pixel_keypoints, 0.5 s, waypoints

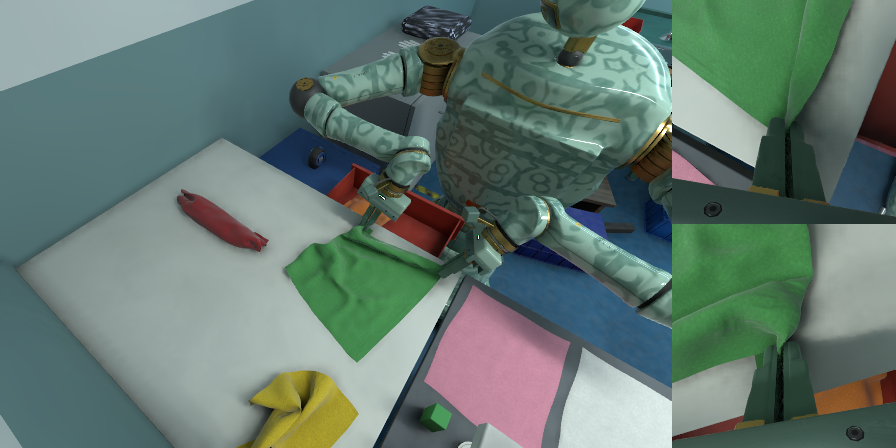R 73 2 761, -40 67 63, -77 -61 17, 2. L 244 105 682, -61 57 55, 35 -42 84, 2. Base. Camera 1405, 4 -61 -79

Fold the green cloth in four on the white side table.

R553448502533507501523495503 L654527501608564505607574497 B500500500
